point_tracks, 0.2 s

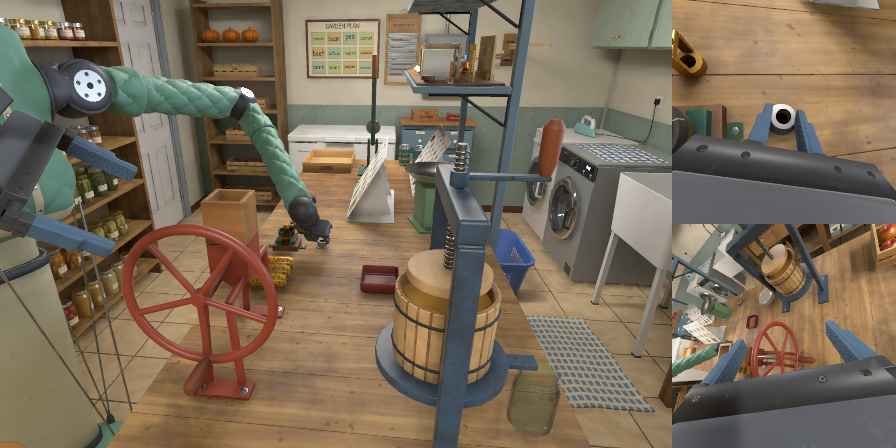R -252 -21 477, 73 39 56, 12 73 -67, 110. L -49 53 1467, 26 45 85, 93 14 -35, 31. Base. Camera 650, -1 -92 -39
0: (-14.4, 152.4, 0.409)
1: (124.5, 167.2, 0.520)
2: (97.5, 248.7, 0.433)
10: (310.4, 222.7, 1.364)
11: (327.7, 239.4, 1.458)
12: (314.3, 237.2, 1.476)
base: (0.000, 0.000, 0.000)

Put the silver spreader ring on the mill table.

0: (-13.4, 152.3, 0.410)
1: (125.1, 167.0, 0.521)
2: (98.4, 248.3, 0.433)
10: (310.1, 223.7, 1.365)
11: (329.7, 240.9, 1.456)
12: (311.4, 237.8, 1.480)
